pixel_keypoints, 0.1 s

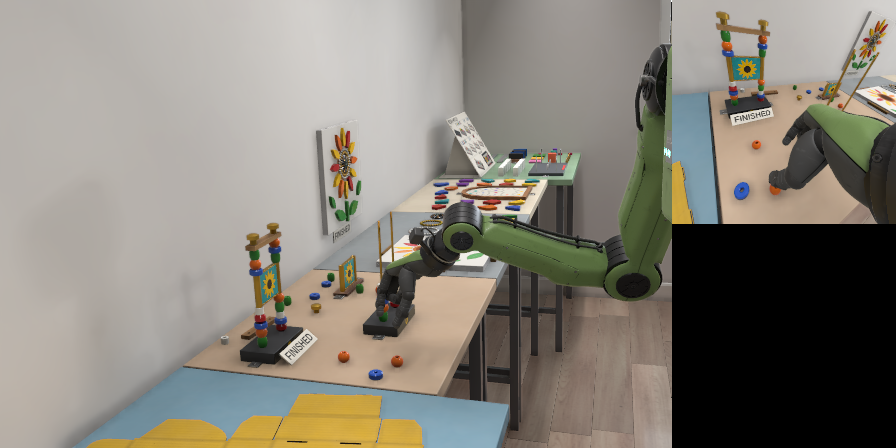R 97 166 1303, -31 95 7, -41 -20 89, 30, tips 15 16 124, 15 77 125, 7 44 74, -10 40 66. Base. Camera 554, -6 -97 -22

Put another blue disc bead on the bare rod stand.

R564564479554667477540657472t500501500i500500500m500500501r500500500 B500500500
